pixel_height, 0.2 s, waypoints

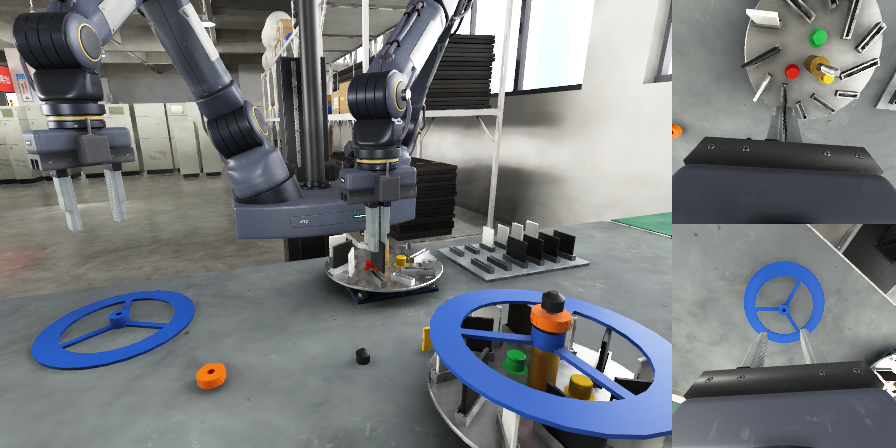R -341 124 499, 0 100 0, 59 0 80, 46. L 61 195 558, 0 100 -1, 95 0 31, 3. Base. Camera 296, -1 28 96, 100 3 0

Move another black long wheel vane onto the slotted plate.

R096216172500499500500 L377245095500500500497 B500500500
